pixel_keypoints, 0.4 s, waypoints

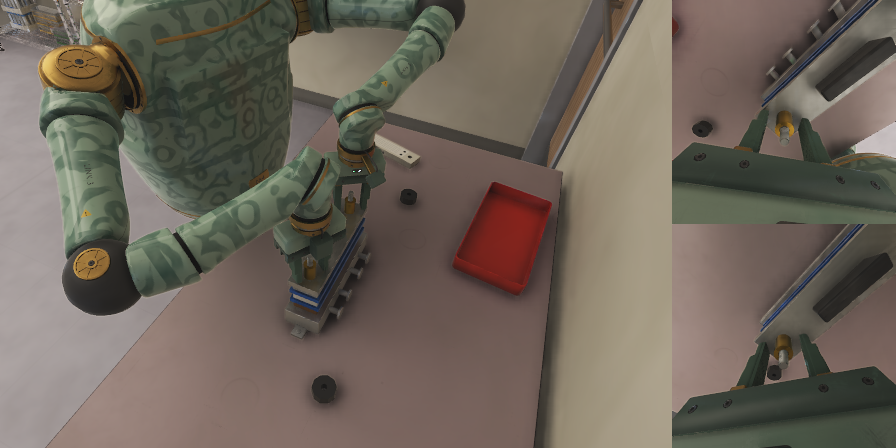R -46 80 763, -4 69 72, 83 -37 41, 43. L 30 -42 884, -5 69 72, -98 10 -16, 43. Base. Camera 752, 5 -70 -72

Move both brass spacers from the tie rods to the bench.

R473494501468568511479560490 L518399501507469504519468497 B500500500
